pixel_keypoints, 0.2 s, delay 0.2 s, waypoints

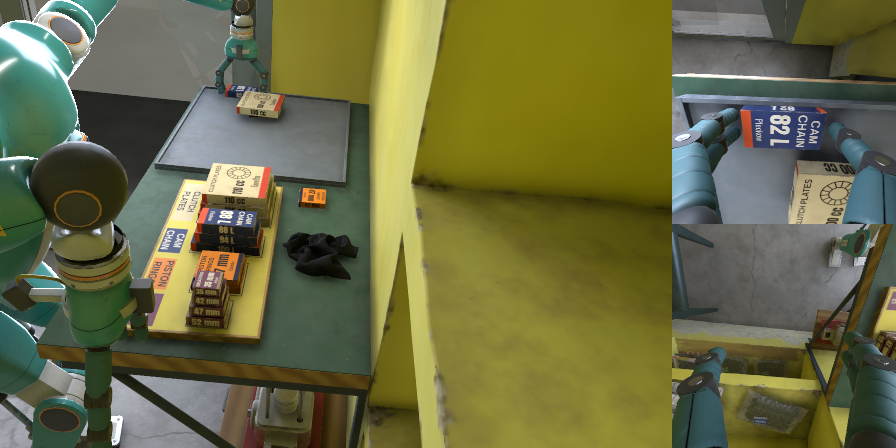R -226 162 590, -9 82 57, -11 -57 81, 126, tips 0 -75 146, 12 74 147, -12 74 147. L -262 -377 1595, -8 82 57, 99 10 0, 99, tips 0 59 146, 12 -57 147, -12 -57 147. Base. Camera 654, 9 -82 -57

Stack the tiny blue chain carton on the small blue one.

R266604499266825501295655500i500500500m500500500 L406234500424300500388295500t500494500i500510500m500511500 B500500500
